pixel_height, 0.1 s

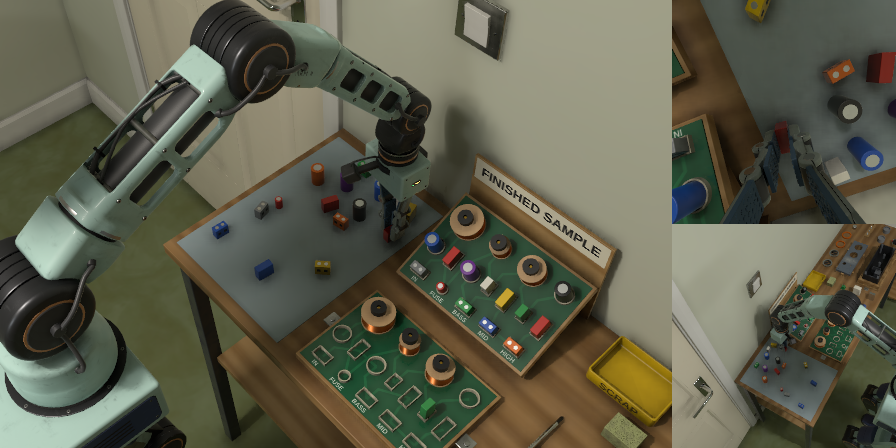R 85 1097 896, 0 100 1, -59 -1 81, 13. Base. Camera 1131, -1 77 63, 100 1 0

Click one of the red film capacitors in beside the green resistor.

R392217055500500500487 B500500500
